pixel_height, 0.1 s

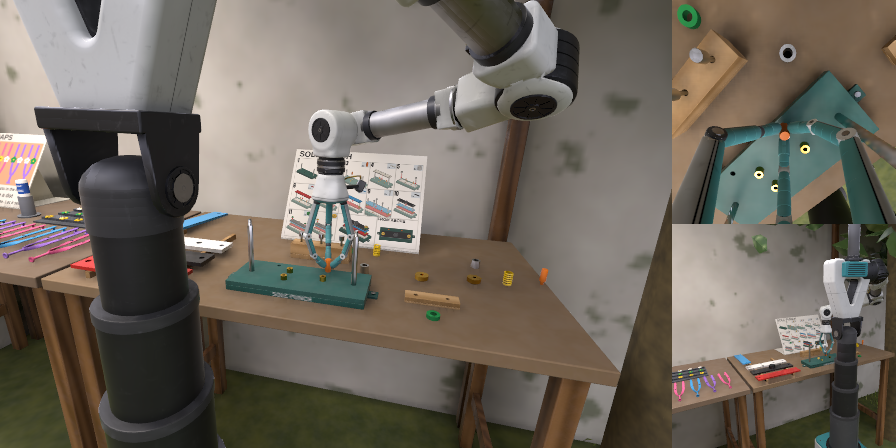R -7 303 708, 0 100 0, 4 0 -100, 10, tips 0 -11 199, 10 6 200, -10 6 199. Base. Camera 351, 1 29 96, 100 -4 0

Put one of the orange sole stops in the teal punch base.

R327261047500500500502t500498500i501500500m499500500
